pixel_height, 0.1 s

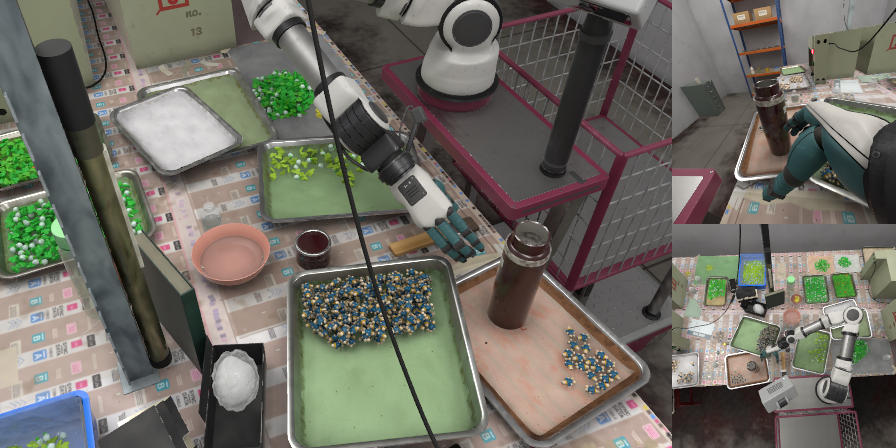R 214 759 751, 67 74 9, 20 -7 -98, 92, tips 15 -6 124, 21 101 125, 4 100 125, -13 101 122. Camera 887, 0 71 71, 100 0 0

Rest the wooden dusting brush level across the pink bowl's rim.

R455215122498492516501t500500500i500500500m500500500r500500500
